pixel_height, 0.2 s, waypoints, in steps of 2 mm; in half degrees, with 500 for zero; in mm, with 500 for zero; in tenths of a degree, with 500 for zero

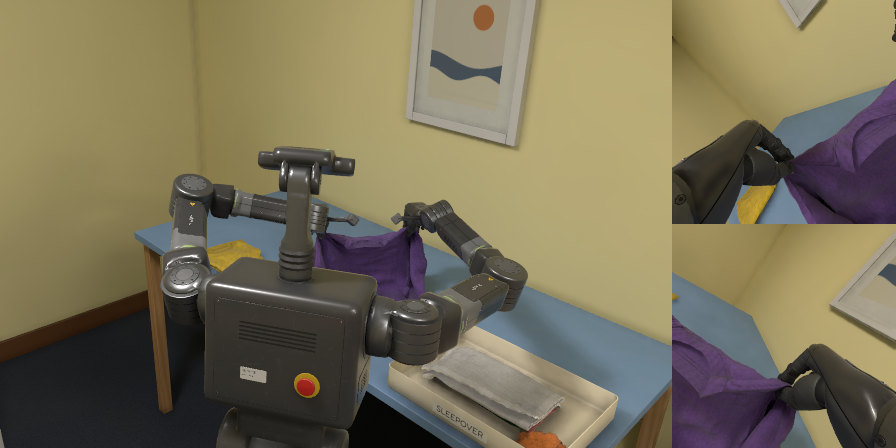R 235 748 1695, -8 88 46, -16 -47 87, 0, tips 14 43 124, 22 51 126, 8 52 128, -12 47 122, -28 49 109. L -18 748 1665, 1 88 47, -2 47 -88, 0, tips 17 -42 125, 23 -52 126, 8 -50 126, -13 -47 122, -28 -49 109. Base. Camera 1721, 1 40 92, 100 -3 0

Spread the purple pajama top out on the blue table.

R408232487500500500500t505531484i497481491m497487493r500501500l500500500 L320234486500500500500t502466483i496518492m496512494r500500500l500500500 B510504500
